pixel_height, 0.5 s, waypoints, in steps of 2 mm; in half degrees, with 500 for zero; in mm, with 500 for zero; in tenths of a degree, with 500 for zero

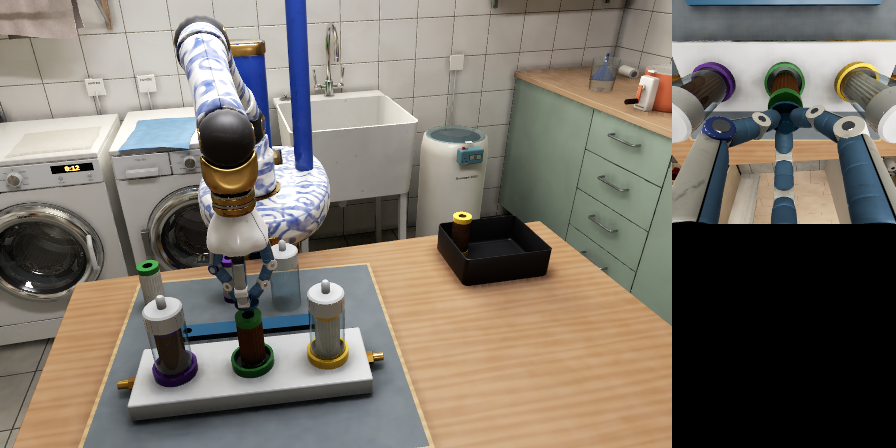R -150 463 640, -1 100 0, 92 1 -39, 11, tips 0 -12 145, 13 7 145, -11 6 145. Base. Camera 1507, -1 47 88, 100 2 0

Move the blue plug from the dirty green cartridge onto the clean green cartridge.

R231276533500500500490t500507497i490494495m509494495 B500500500
